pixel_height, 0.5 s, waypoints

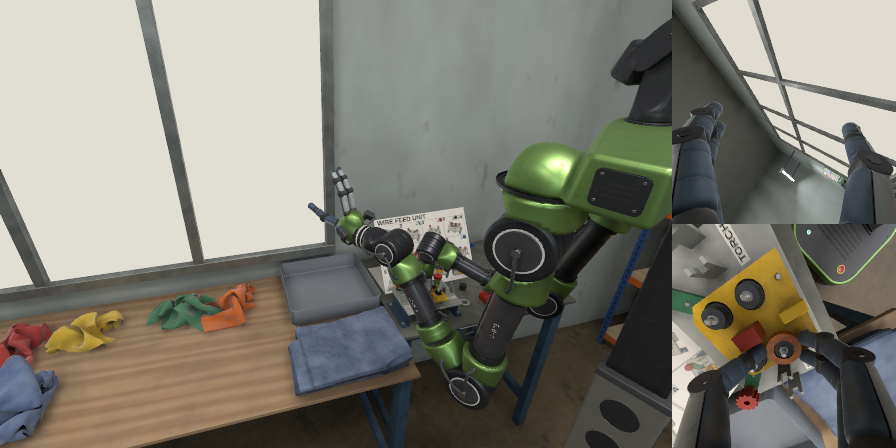R 305 812 1049, -1 100 -4, -17 -4 -99, 33, tips 0 -27 145, 12 23 146, -12 24 147. L -33 353 877, -58 -62 53, -46 79 41, 126, tips 0 75 145, 12 -74 147, -12 -74 147. Base. Camera 924, 0 45 89, 100 1 0

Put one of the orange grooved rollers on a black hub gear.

R436275171500516500510t500496500i500506500m500506499 L323191571i500500500m500500500 B500500500
